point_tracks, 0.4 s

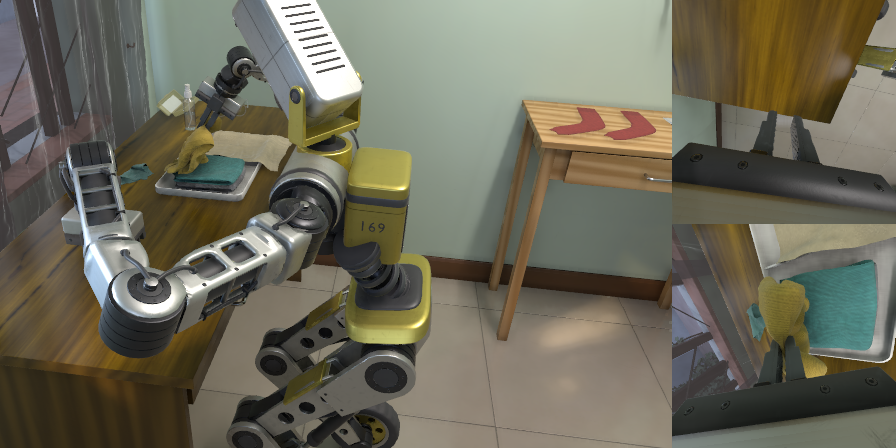R -345 -253 1515, -55 67 49, 82 53 19, 6. L -367 88 959, -4 85 52, 99 10 -10, 20. Base. Camera 1484, 5 -86 -51
0: (223.7, 89.8, 1.456)
1: (198.4, 123.2, 1.512)
2: (207.1, 128.8, 1.517)
10: (100.9, 213.8, 0.897)
11: (124.9, 277.8, 0.957)
12: (101.8, 275.1, 0.961)
base: (0.000, 0.000, 0.000)

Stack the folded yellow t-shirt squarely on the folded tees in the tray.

0: (229.7, 94.7, 1.461)
1: (203.9, 127.4, 1.517)
2: (211.9, 132.8, 1.522)
10: (101.0, 213.8, 0.897)
11: (125.0, 277.8, 0.957)
12: (101.8, 275.1, 0.961)
